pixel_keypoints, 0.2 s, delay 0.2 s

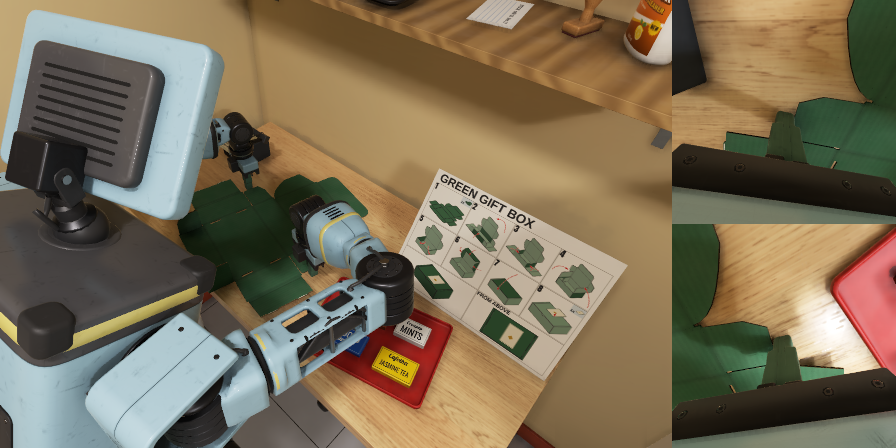R -60 121 1114, 0 69 73, 54 61 -58, 0. L -275 -123 1347, 0 69 73, 54 61 -58, 0. Base. Camera 902, 0 -69 -72

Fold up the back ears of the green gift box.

R472518503471559505477570501 L407396496416446494411437498 B500500500
